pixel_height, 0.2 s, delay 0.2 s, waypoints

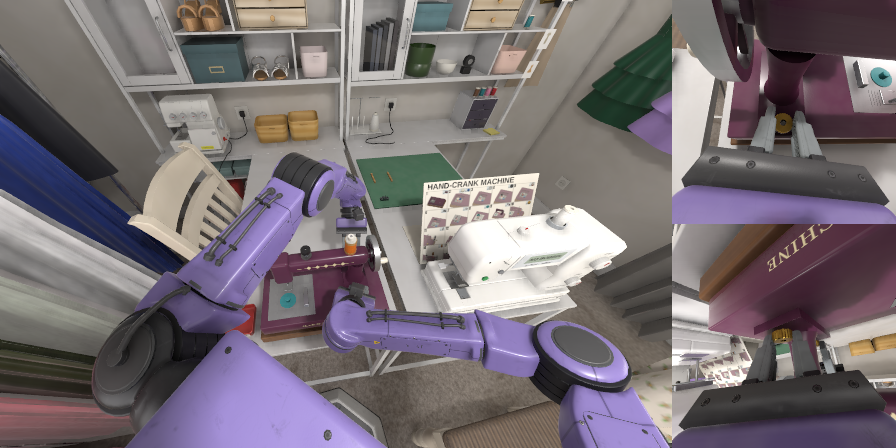R 65 597 293, 23 68 70, -95 0 32, 25. L 49 597 409, 1 71 -70, -100 1 0, 25. Base. Camera 719, 0 74 68, 100 0 0

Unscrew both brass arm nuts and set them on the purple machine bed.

R359289124500396499475 L350255122499396501475 B500500500
